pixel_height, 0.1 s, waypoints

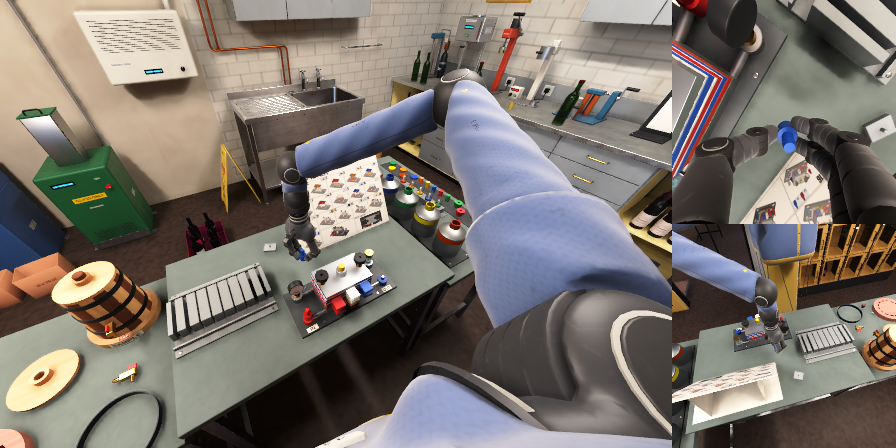R -119 692 591, -1 100 0, -86 -1 51, 13, tips 0 -18 175, 15 18 177, -15 19 178. Base. Camera 778, 0 67 74, 100 0 0

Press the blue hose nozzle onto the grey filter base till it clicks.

R313249116499498499487t500516492i500487495m500486494 B500500500
